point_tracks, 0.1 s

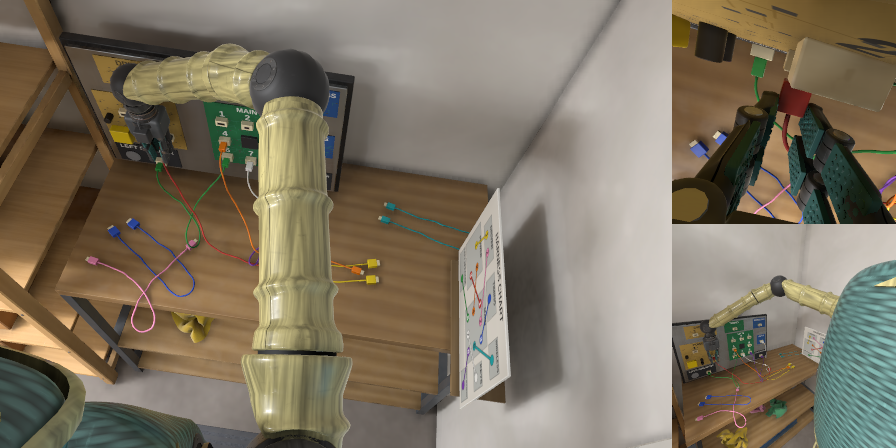R -437 -184 1247, -6 46 89, 99 15 -1, 21. Camera 1954, 8 -52 -85
0: (146.4, 118.2, 1.140)
1: (151.5, 148.0, 1.247)
2: (167.6, 150.5, 1.246)

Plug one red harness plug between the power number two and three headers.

0: (147.2, 116.2, 1.142)
1: (156.3, 146.6, 1.249)
2: (164.2, 147.8, 1.249)
